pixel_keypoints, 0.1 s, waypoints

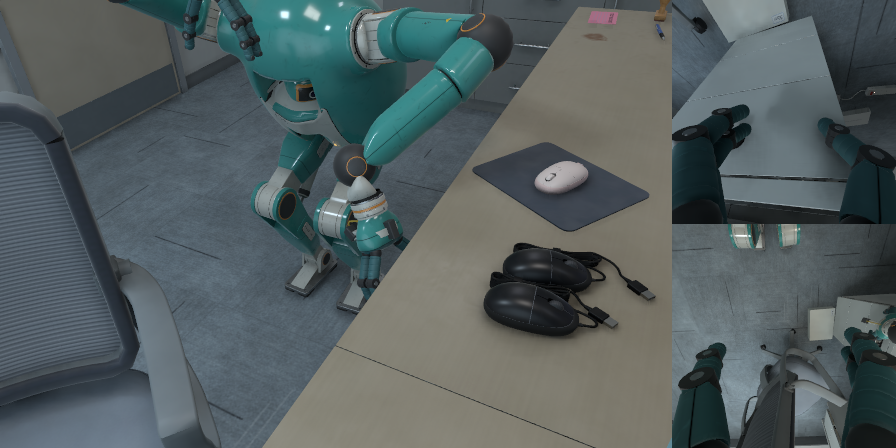R -210 -322 986, 6 81 58, 87 24 -43, 126, tips 0 -75 146, 12 74 147, -12 74 147. L 113 117 949, 35 92 19, 74 -39 54, 75, tips 0 47 145, 12 -46 147, -12 -45 147. Camera 740, -6 -81 -58

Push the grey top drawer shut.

R371135500354227500416240500 L531501508573576509533614507t500502500i500500500m500499500
